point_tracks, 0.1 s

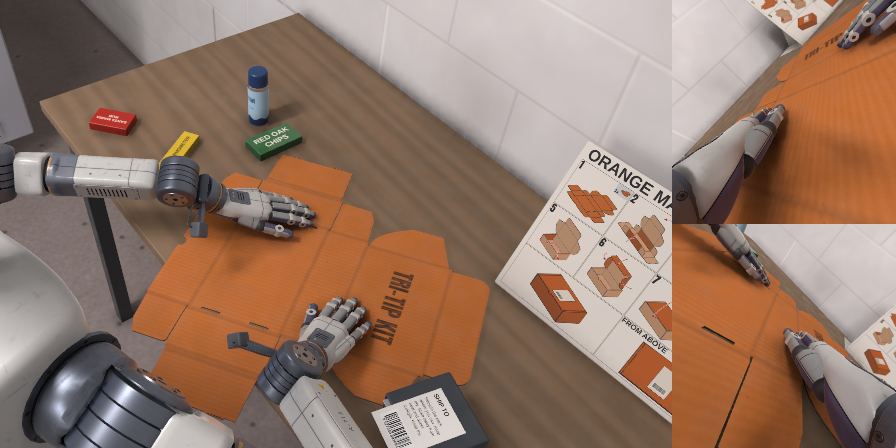R -26 225 1172, 3 52 85, 44 -77 46, 30, tips 55 104 74, 27 144 96, 4 155 100, -18 145 97, -39 121 88. L -144 32 1340, 14 63 76, -96 27 -5, 31, tips 56 -104 74, 26 -144 96, 4 -155 100, -17 -145 97, -39 -120 88. Base. Camera 1798, 7 -68 -73
0: (316.3, 326.8, 1.070)
1: (313.0, 367.3, 1.161)
2: (326.3, 342.1, 1.184)
3: (0.055, 0.104, 0.074)
4: (0.027, 0.144, 0.096)
5: (0.004, 0.155, 0.100)
6: (-0.018, 0.145, 0.097)
7: (-0.039, 0.121, 0.088)
10: (246.5, 199.0, 1.249)
11: (248.6, 243.0, 1.339)
12: (273.7, 236.0, 1.341)
13: (0.056, -0.104, 0.074)
14: (0.026, -0.144, 0.096)
15: (0.004, -0.155, 0.100)
16: (-0.017, -0.145, 0.097)
17: (-0.039, -0.120, 0.088)
base: (0.000, 0.000, 0.000)

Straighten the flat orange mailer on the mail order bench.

0: (326.1, 329.8, 1.073)
1: (321.7, 370.1, 1.164)
2: (333.4, 345.1, 1.187)
4: (0.027, 0.143, 0.097)
5: (0.005, 0.154, 0.101)
7: (-0.039, 0.123, 0.085)
10: (241.8, 206.4, 1.243)
11: (244.2, 250.3, 1.333)
12: (268.5, 242.5, 1.337)
14: (0.026, -0.144, 0.097)
15: (0.004, -0.153, 0.102)
16: (-0.017, -0.145, 0.098)
17: (-0.040, -0.123, 0.085)
